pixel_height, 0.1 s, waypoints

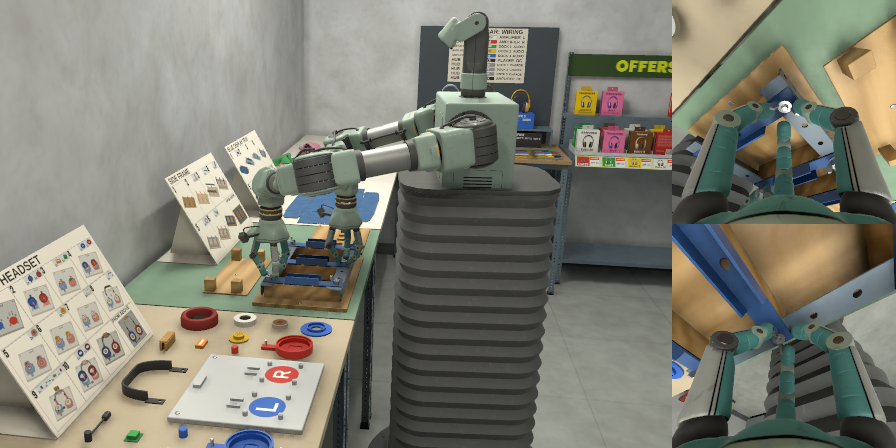R 34 636 1784, 0 100 0, 94 0 35, 24, tips 0 -21 147, 16 9 147, -14 14 146. L -162 636 1660, 0 100 0, -96 0 27, 23, tips 0 21 147, 14 -13 146, -16 -10 147. Base. Camera 702, 0 29 96, 100 -1 0

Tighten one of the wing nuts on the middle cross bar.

R343255068501457501485t500514494i500500500m488486501 L270269068500457500496t500485494i514515500m500500500 B500500499
